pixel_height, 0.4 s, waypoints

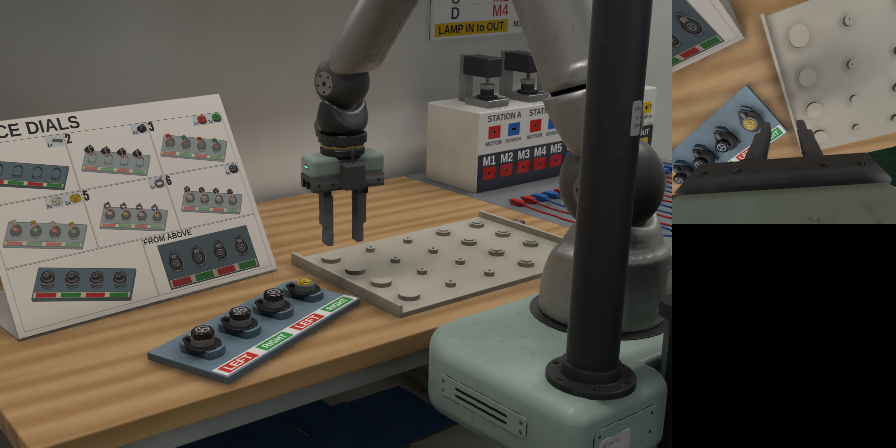R 9 414 1292, 0 100 -1, 91 0 40, 37. Base. Camera 507, 0 29 96, 100 0 0

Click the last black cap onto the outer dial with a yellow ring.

R408210096501526500500 B500500500
